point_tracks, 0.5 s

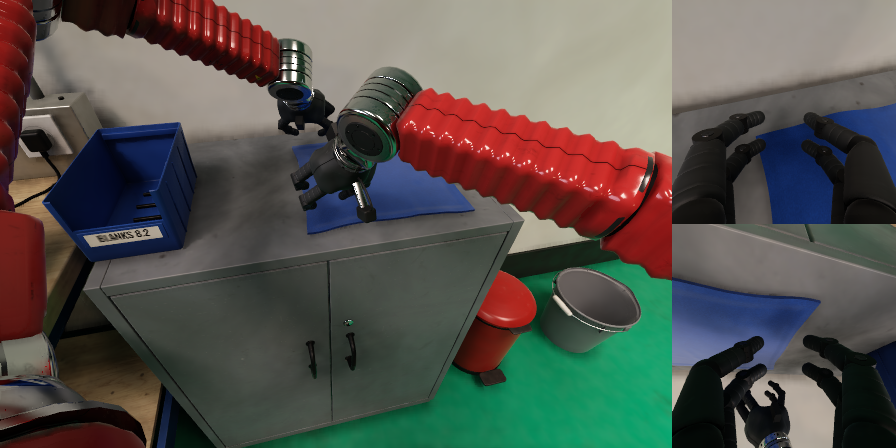R -19 -59 557, -28 23 93, -89 30 -34, 43, tips 18 -30 147, 18 29 146, -18 29 147, -18 -29 146. L -64 -232 749, 4 4 100, 100 3 -4, 43, tips 18 29 147, 18 -30 147, -18 -30 147, -18 30 147. Camera 1293, 0 -75 -66
0: (345.4, 160.4, 0.445)
1: (339.9, 183.9, 0.567)
2: (307.0, 193.6, 0.546)
3: (0.018, -0.030, 0.147)
4: (0.018, 0.029, 0.146)
5: (-0.018, 0.029, 0.147)
6: (-0.018, -0.029, 0.146)
10: (299.8, 101.5, 0.630)
11: (320.8, 123.5, 0.748)
12: (294.0, 122.9, 0.751)
13: (0.018, 0.029, 0.147)
14: (0.018, -0.030, 0.147)
15: (-0.018, -0.030, 0.147)
16: (-0.018, 0.030, 0.147)

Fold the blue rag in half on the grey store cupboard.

0: (345.1, 165.4, 0.451)
1: (339.8, 187.6, 0.574)
2: (307.1, 197.4, 0.552)
4: (0.018, 0.030, 0.147)
5: (-0.018, 0.030, 0.147)
6: (-0.018, -0.030, 0.147)
10: (300.3, 105.7, 0.637)
11: (321.0, 126.8, 0.756)
12: (294.4, 126.2, 0.758)
